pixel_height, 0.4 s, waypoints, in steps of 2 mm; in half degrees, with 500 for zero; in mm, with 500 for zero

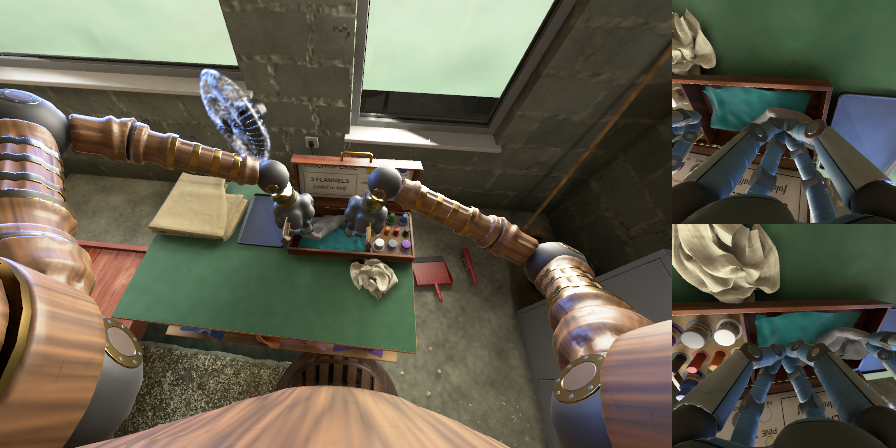R 67 760 450, -18 98 9, -65 -19 74, 0, tips 0 -8 178, 12 3 181, -3 9 179, -15 -1 179. L -104 760 461, 19 98 7, -74 19 -64, 0, tips 0 10 181, 10 0 182, -1 -8 183, -14 -3 179. Camera 1708, 0 85 53, 100 0 0

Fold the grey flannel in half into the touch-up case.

R355232471499500500500t500503498i493497496m503494497r505503497 L305230471498500500500t500484491i478500487m501524487r517503490
